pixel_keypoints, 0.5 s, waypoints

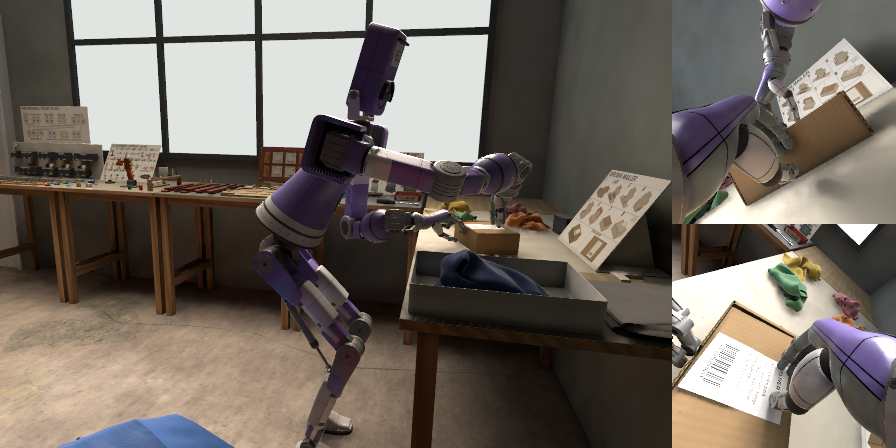R 548 -6 1506, -2 98 19, 9 -19 98, 31, tips 15 24 124, 22 71 126, 4 70 126, -12 70 122. L 414 37 1504, 75 63 19, -65 75 10, 20, tips 15 -29 124, 24 -64 125, 7 -64 125, -10 -40 66. Base. Camera 1165, 2 -98 -20

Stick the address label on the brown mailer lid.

R659446500659500496654496503t500500500i499501500m500505502r500501500 L595481500617519500623510501t500500500m500500500r500500499 B500499500
